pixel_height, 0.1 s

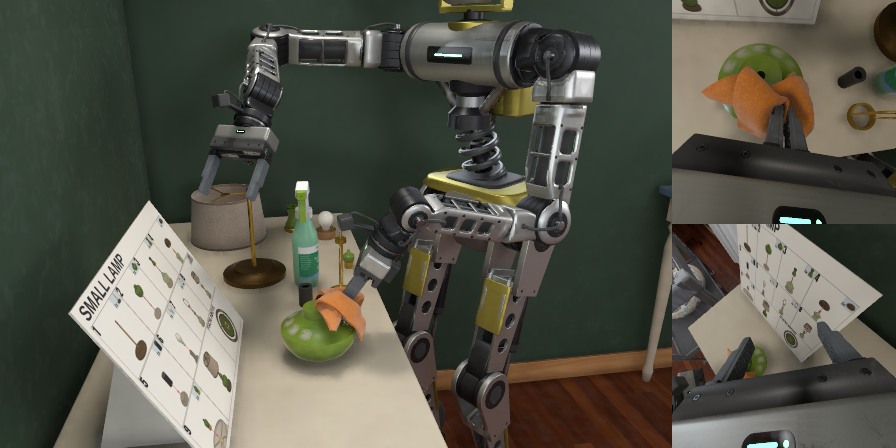R -197 282 960, -27 73 -62, -92 0 40, 88. L 8 482 925, -54 84 8, 16 0 99, 5. Base. Camera 570, -1 34 94, 100 2 0

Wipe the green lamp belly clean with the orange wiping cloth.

R227189287 L335293089499503497495
